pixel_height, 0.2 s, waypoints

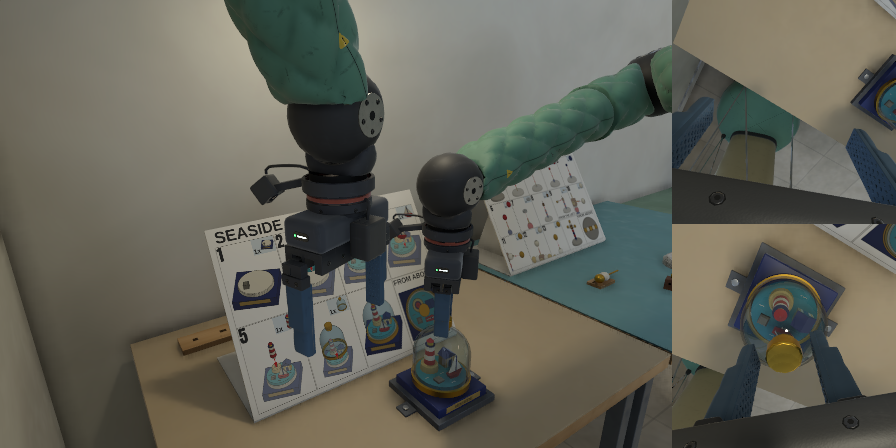R 149 354 580, 0 100 0, 32 0 95, 42. L -1 241 409, 0 100 0, 63 0 78, 110. Camera 490, -1 32 95, 100 4 0

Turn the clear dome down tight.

R443319135500443500500 L342314249500500500500
